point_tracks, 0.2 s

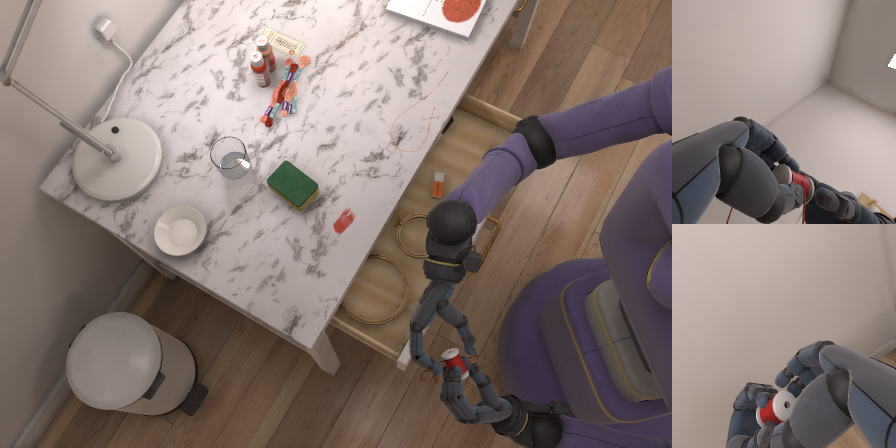R 175 200 964, 49 87 6, -87 48 6, 42, tips 17 11 106, 26 69 107, 7 69 107. L 187 225 969, -48 -87 -6, 74 -44 51, 8, tips 20 -27 106, 26 -50 107, 7 -50 107. Camera 1976, -7 -34 -94
0: (412.5, 286.4, 0.957)
1: (468.3, 345.0, 0.962)
2: (432.2, 364.2, 0.966)
3: (0.017, 0.011, 0.106)
4: (0.026, 0.069, 0.107)
5: (0.007, 0.069, 0.107)
10: (494.1, 437.2, 0.976)
11: (463.2, 365.1, 0.976)
12: (451.6, 375.3, 0.962)
13: (0.020, -0.027, 0.106)
14: (0.026, -0.050, 0.107)
15: (0.007, -0.050, 0.107)

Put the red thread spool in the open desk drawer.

0: (412.6, 286.3, 0.957)
1: (466.2, 346.0, 0.963)
2: (434.1, 363.0, 0.966)
3: (0.017, 0.015, 0.106)
4: (0.026, 0.065, 0.107)
5: (0.007, 0.065, 0.107)
10: (494.3, 437.1, 0.976)
11: (461.7, 366.4, 0.974)
12: (453.3, 373.8, 0.964)
13: (0.019, -0.041, 0.101)
14: (0.026, -0.040, 0.102)
15: (0.007, -0.044, 0.105)
